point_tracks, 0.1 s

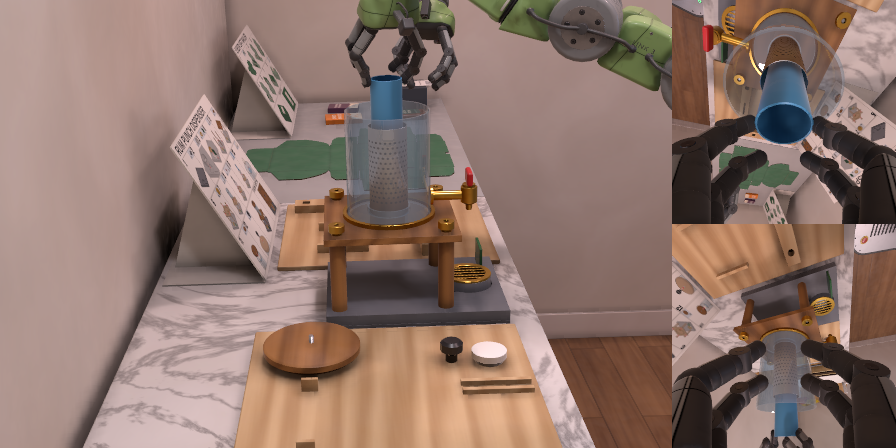R 159 -269 1731, -16 96 -23, 95 8 -32, 31, tips 19 -24 146, 18 23 146, -18 24 146, -18 -24 147. L 75 -247 1517, -6 76 65, -97 12 -23, 47, tips 19 31 147, 18 -32 147, -18 -24 146, -18 24 146. Base. Camera 697, -4 -94 -35
0: (429.5, 18.5, 1.758)
1: (407.4, 77.2, 1.739)
2: (434.3, 78.1, 1.723)
3: (0.019, -0.024, 0.146)
4: (0.018, 0.023, 0.146)
5: (-0.018, 0.024, 0.146)
6: (-0.018, -0.024, 0.147)
10: (388.3, 2.7, 1.439)
11: (361.6, 72.1, 1.509)
12: (401.1, 68.5, 1.525)
13: (0.019, 0.031, 0.147)
14: (0.018, -0.032, 0.147)
15: (-0.018, -0.024, 0.146)
16: (-0.018, 0.024, 0.146)
base: (0.000, 0.000, 0.000)

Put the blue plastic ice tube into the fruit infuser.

0: (429.6, 18.4, 1.758)
1: (407.4, 77.2, 1.739)
2: (434.5, 78.1, 1.723)
4: (0.018, 0.024, 0.146)
5: (-0.018, 0.023, 0.146)
6: (-0.018, -0.023, 0.146)
10: (389.0, 24.6, 1.452)
11: (366.9, 92.1, 1.523)
12: (397.5, 89.1, 1.535)
13: (0.019, 0.027, 0.146)
14: (0.018, -0.028, 0.146)
15: (-0.018, -0.025, 0.146)
16: (-0.018, 0.026, 0.146)
